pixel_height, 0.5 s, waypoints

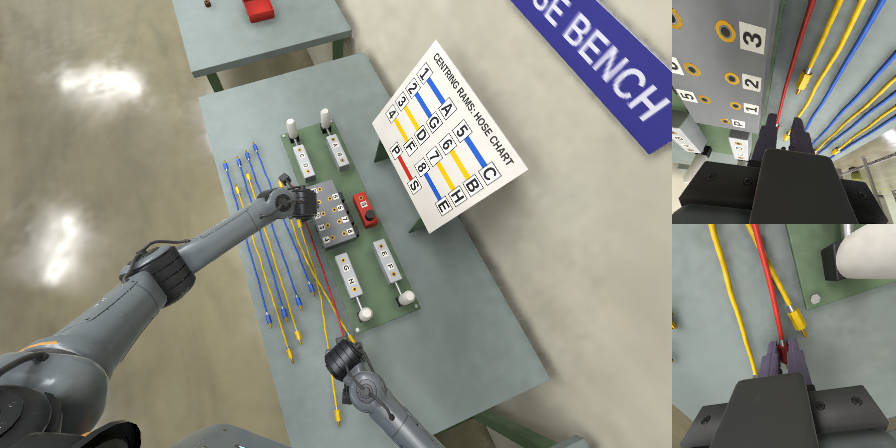R 30 922 -37, 6 100 3, 97 -6 23, 13. L -118 877 399, -16 92 37, -92 0 -40, 20. Base. Camera 954, 0 93 36, 100 0 0

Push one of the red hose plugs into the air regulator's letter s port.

R352372019496500505487 L299207077507500501500 B500500500
